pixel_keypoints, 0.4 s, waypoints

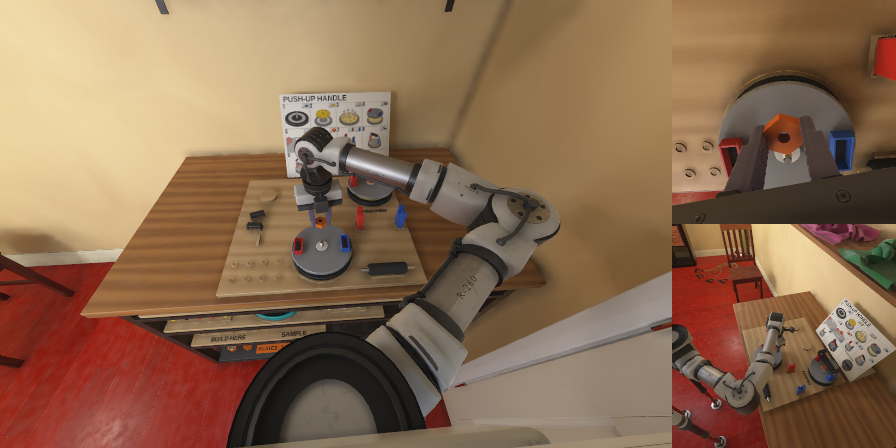R -43 -8 623, 0 66 75, 97 -17 15, 30. Base. Head -4 49. Camera 570, 0 -66 -75

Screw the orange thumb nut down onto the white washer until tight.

R482469453481519464489518454 B500500500
